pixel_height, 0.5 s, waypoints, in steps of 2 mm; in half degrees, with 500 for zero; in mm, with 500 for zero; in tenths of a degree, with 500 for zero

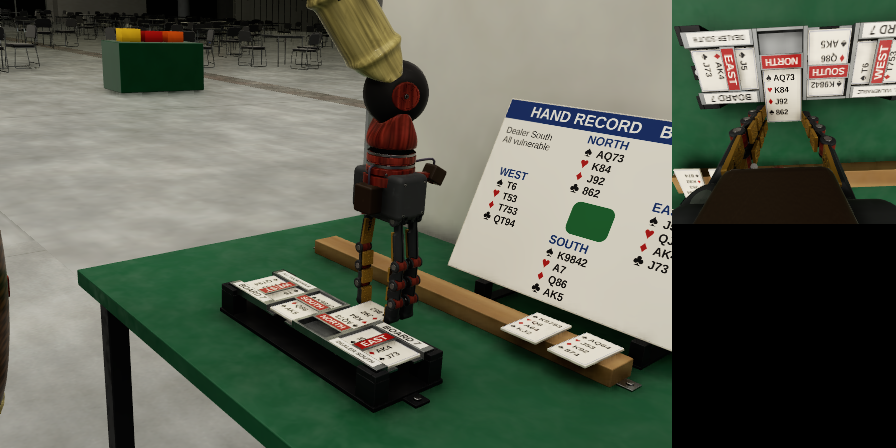R 77 368 876, 0 100 0, -63 0 78, 56. Base. Camera 1290, 1 29 96, 100 -4 0

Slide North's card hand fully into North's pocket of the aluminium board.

R378297461500500500514 B500500500
